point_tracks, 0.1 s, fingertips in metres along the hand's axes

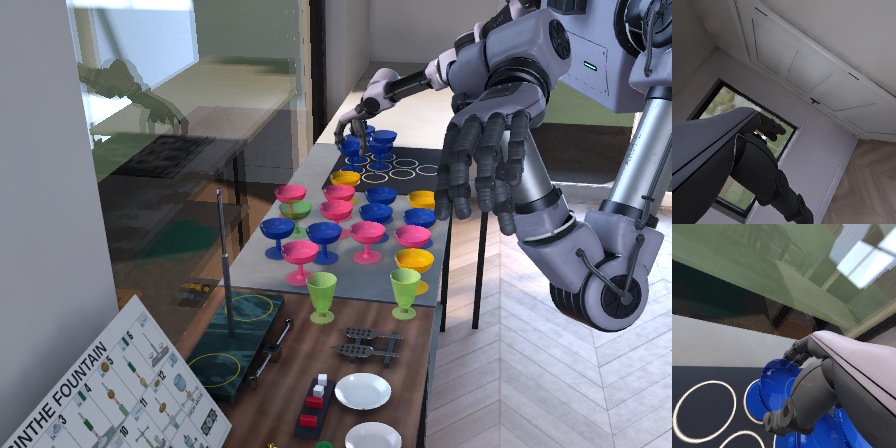R 45 -212 2007, 1 90 43, -68 -31 66, 66, tips 15 8 124, 24 88 125, 5 89 125, -12 43 56, -28 40 51. L 136 -8 667, 0 99 -17, 59 14 79, 96, tips 15 12 123, 26 -105 124, 5 -106 125, -16 -106 122, -40 -102 103. Base. Camera 762, -1 -90 -44
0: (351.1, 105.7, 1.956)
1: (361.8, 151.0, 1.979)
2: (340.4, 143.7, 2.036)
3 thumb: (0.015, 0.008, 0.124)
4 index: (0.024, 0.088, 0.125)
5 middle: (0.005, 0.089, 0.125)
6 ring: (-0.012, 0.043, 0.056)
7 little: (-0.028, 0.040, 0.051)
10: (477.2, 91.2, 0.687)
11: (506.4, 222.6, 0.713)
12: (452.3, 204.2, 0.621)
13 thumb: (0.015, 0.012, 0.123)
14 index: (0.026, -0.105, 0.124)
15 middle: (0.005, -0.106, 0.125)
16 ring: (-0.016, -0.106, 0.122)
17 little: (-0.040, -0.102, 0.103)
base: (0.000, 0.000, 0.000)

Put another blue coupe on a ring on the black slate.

0: (351.2, 107.4, 1.958)
1: (362.0, 152.7, 1.982)
2: (340.5, 145.2, 2.039)
4 index: (0.024, 0.089, 0.125)
6 ring: (-0.012, 0.042, 0.056)
7 little: (-0.028, 0.039, 0.051)
10: (477.2, 91.2, 0.687)
11: (506.4, 222.6, 0.713)
12: (452.3, 204.3, 0.621)
